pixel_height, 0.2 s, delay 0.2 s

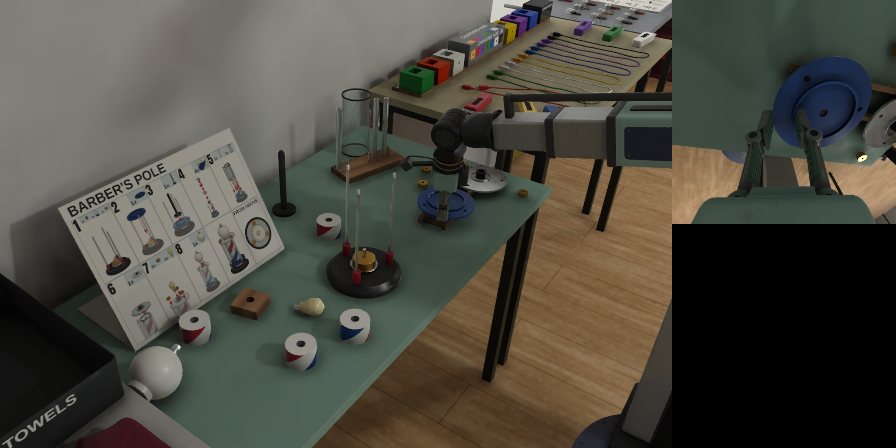R 255 829 1282, 4 99 17, 24 -17 95, 29. Base. Camera 893, 0 56 83, 100 0 0

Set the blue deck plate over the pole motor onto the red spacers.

R447167176501473500491 B500500500
